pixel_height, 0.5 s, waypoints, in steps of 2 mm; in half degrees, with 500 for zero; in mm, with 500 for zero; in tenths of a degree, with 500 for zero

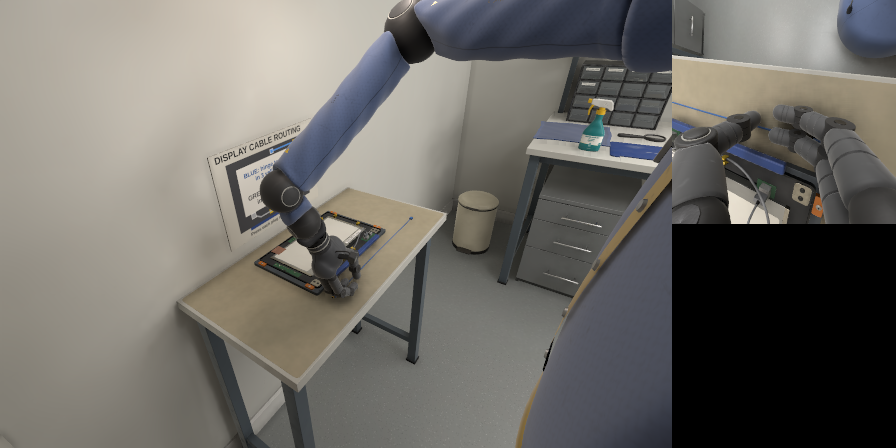R 3 639 712, 36 91 19, -46 35 -81, 13, tips 0 -42 176, 15 -4 167, -15 -8 164. Base. Camera 1468, -3 52 85, 100 5 0

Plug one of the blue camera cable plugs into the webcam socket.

R341298414500498500503t500500501i500500500m500504503 B500500500
